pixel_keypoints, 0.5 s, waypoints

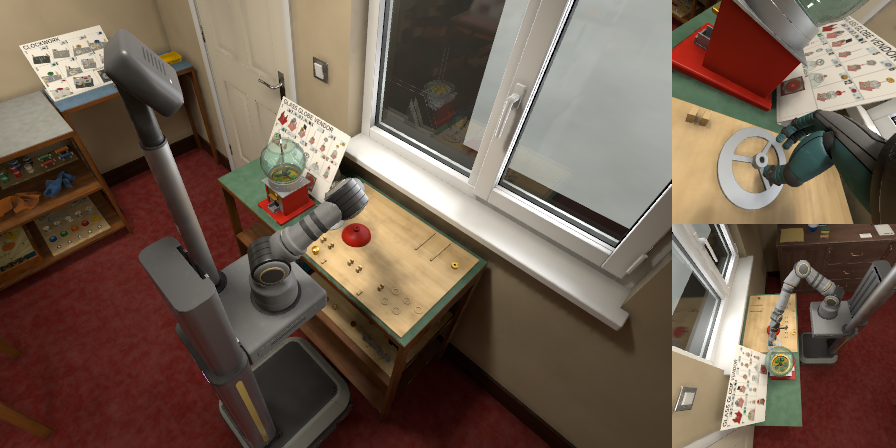R -21 -53 1483, -1 68 73, -23 -72 66, 34, tips 13 16 104, 20 62 105, 5 62 105. Base. Camera 1920, 0 -68 -74

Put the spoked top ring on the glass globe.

R494454521495495520492481519t500500500i500500500m500499500
